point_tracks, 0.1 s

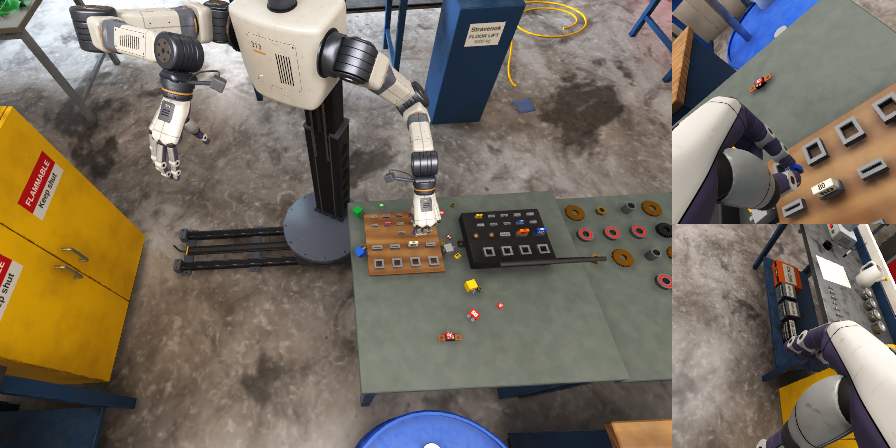R -337 -155 846, 4 50 86, -46 78 -43, 96, tips 15 -12 123, 21 106 124, 4 106 125, -13 107 122, -28 104 102. L 254 21 1150, 5 54 84, -8 -84 54, 0, tips 15 -40 124, 16 -55 125, 6 -46 63, -10 -43 56, -22 -42 51. Base. Camera 2019, -4 -50 -86
0: (166.3, 117.0, 0.743)
1: (204.6, 139.1, 0.871)
2: (172.9, 174.2, 0.821)
3: (0.015, -0.012, 0.123)
4: (0.021, 0.106, 0.124)
5: (0.004, 0.106, 0.125)
6: (-0.013, 0.107, 0.122)
7: (-0.028, 0.104, 0.102)
10: (421.6, 207.8, 1.050)
11: (415.2, 227.2, 1.156)
12: (416.4, 232.5, 1.145)
13: (0.015, -0.040, 0.124)
14: (0.016, -0.055, 0.125)
15: (0.006, -0.046, 0.063)
16: (-0.010, -0.043, 0.056)
17: (-0.022, -0.042, 0.051)
base: (0.000, 0.000, 0.000)

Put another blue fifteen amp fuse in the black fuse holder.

0: (168.2, 116.9, 0.742)
1: (206.1, 139.1, 0.871)
2: (174.4, 174.2, 0.821)
10: (422.6, 208.2, 1.051)
11: (415.9, 227.4, 1.157)
12: (417.2, 232.8, 1.146)
13: (0.017, -0.053, 0.120)
14: (0.018, -0.043, 0.121)
15: (0.006, -0.045, 0.062)
16: (-0.010, -0.044, 0.055)
17: (-0.021, -0.042, 0.051)
base: (-0.027, 0.047, -0.001)
